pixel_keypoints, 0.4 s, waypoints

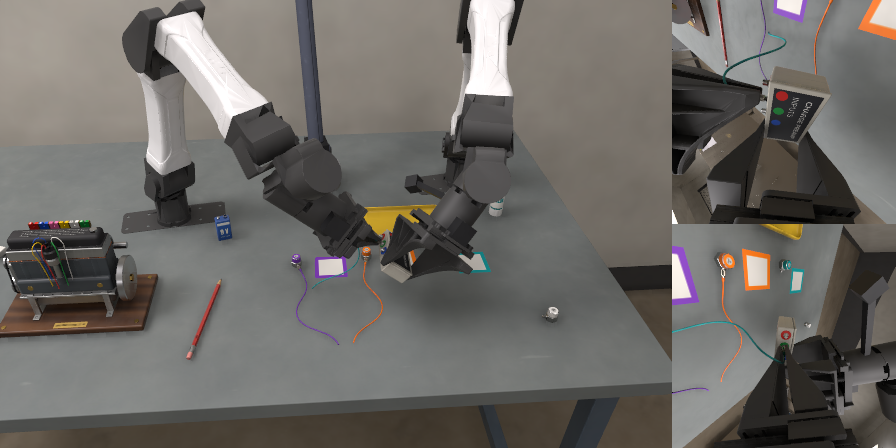R 59 21 881, 78 50 38, 59 -78 -19, 5. L 94 63 861, -57 81 14, 79 49 37, 43. Camera 656, -1 -80 -59

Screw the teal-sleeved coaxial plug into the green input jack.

R475459499533521506541517493 L608465500573573498547548502
